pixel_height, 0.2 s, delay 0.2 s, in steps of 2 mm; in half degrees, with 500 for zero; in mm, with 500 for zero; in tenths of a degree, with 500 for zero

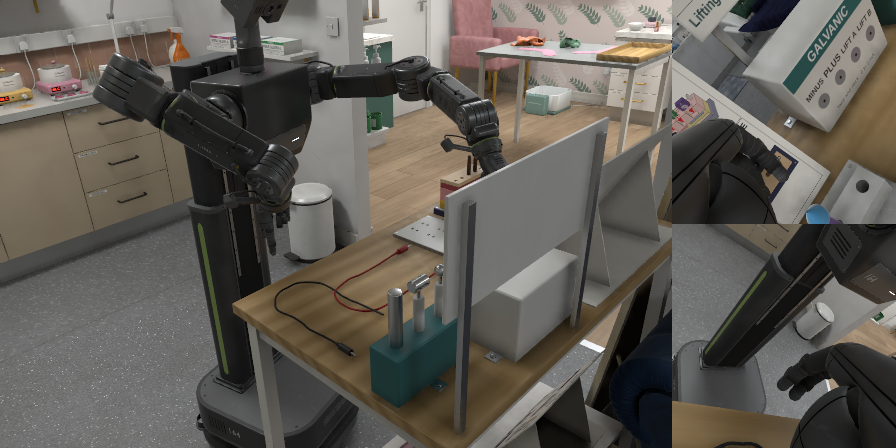R -159 502 991, 0 100 0, -22 0 98, 64, tips 13 1 104, 20 77 105, 6 78 105, -8 34 55, -18 33 50. L 307 517 1111, 0 100 -1, -39 1 92, 26, tips 12 -13 104, 13 -66 106, 6 -36 62, -8 -34 55, -18 -32 50. Base. Camera 1495, -3 43 90, 100 6 0

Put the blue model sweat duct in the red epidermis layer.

R269239497500500500499t500500500i500500500m500500500l501500500 L494221474500500500489t500492500i500509500m500500500r500500499l500500500 B500500500
